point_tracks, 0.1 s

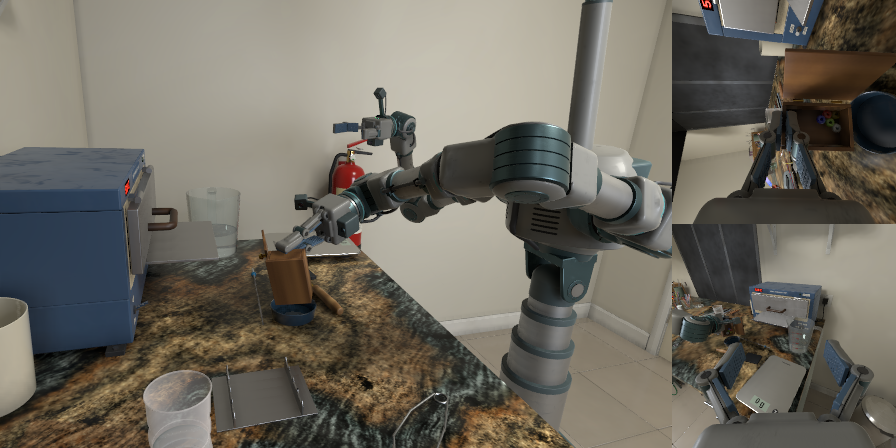R 31 -239 1117, -73 22 -64, -68 -29 68, 96. L -78 41 697, -66 45 -60, 11 85 52, 4. Base. Camera 376, 6 -96 -29
0: (378.0, 126.8, 1.194)
1: (363.0, 133.8, 1.078)
2: (331.8, 127.5, 1.156)
10: (336.0, 215.4, 0.768)
11: (287.9, 254.2, 0.703)
12: (285.4, 242.0, 0.691)
base: (0.000, 0.000, 0.000)

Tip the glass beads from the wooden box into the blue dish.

0: (377.9, 126.8, 1.194)
1: (363.0, 133.9, 1.078)
2: (331.7, 127.5, 1.156)
10: (336.6, 216.8, 0.772)
11: (288.0, 253.2, 0.704)
12: (286.0, 242.8, 0.694)
